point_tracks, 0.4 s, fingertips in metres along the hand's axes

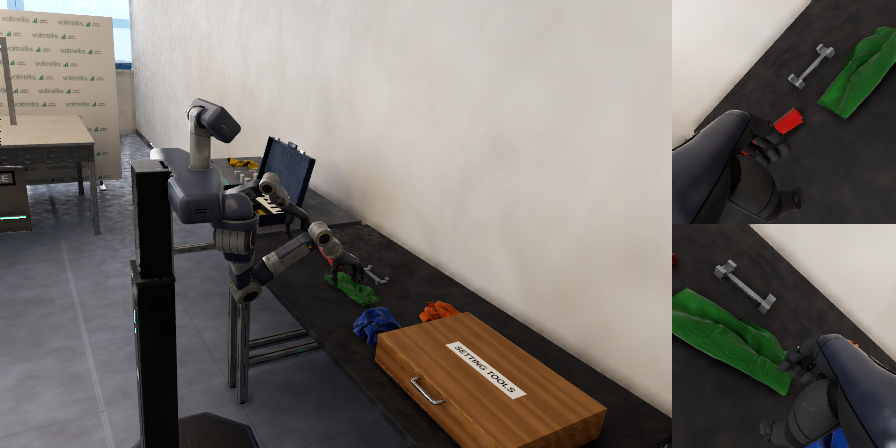R 31 200 1917, -4 93 37, 85 -17 50, 60, tips 15 11 125, 21 86 125, 4 86 125, -13 86 121, -28 92 108. L -155 43 2120, -8 93 35, -95 3 -30, 40, tips 15 -20 124, 21 -74 125, 4 -74 125, -13 -75 122, -27 -76 109. Base. Camera 1799, 8 -93 -35
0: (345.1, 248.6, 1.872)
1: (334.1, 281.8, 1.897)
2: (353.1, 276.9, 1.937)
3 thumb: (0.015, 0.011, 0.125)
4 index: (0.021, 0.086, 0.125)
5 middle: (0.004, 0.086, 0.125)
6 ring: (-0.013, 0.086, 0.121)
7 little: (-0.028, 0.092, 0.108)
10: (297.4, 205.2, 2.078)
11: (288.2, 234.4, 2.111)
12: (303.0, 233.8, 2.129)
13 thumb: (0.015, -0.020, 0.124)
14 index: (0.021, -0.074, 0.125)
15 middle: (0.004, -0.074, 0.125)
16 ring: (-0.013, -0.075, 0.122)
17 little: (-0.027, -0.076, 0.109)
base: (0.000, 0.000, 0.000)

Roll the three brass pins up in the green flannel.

0: (351.9, 248.0, 1.879)
1: (342.2, 280.7, 1.906)
2: (356.7, 276.7, 1.941)
3 thumb: (0.014, 0.017, 0.125)
4 index: (0.021, 0.076, 0.125)
5 middle: (0.004, 0.077, 0.125)
6 ring: (-0.013, 0.078, 0.122)
7 little: (-0.028, 0.083, 0.110)
10: (306.9, 208.8, 2.068)
11: (297.5, 238.0, 2.101)
12: (312.3, 237.4, 2.120)
13 thumb: (0.015, -0.019, 0.124)
17 little: (-0.027, -0.077, 0.109)
